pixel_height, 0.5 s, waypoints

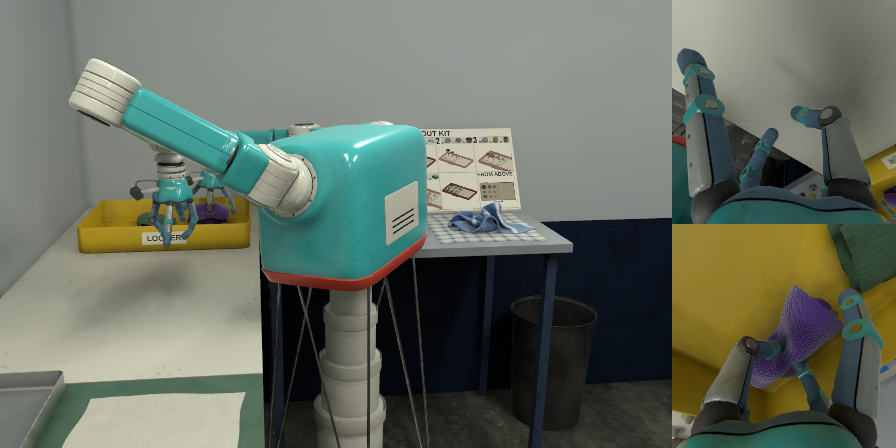R -394 514 2074, -11 99 7, -11 -8 99, 10, tips 0 -6 120, 75 0 122, 0 17 120, -75 0 122. L -350 412 1436, 0 100 0, -100 0 -4, 24, tips 0 19 123, 92 0 112, 0 -19 123, -95 0 109. Base. Camera 573, 0 26 97, 100 0 0

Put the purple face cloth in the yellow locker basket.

R208217036497500498490t500523482i500500500m500468476r500500501 L174233160500500500499t500500500i504500496m500500500r499500499 B500500500
